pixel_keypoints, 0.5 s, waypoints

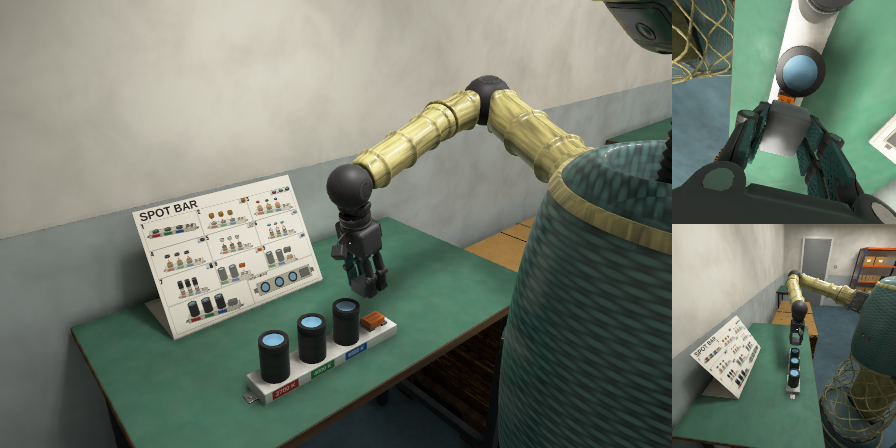R 67 120 1062, 18 83 53, -63 -32 71, 45. Base. Camera 1496, 0 -91 -41

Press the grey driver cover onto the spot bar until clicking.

R527537526543609528527594521 B500500500
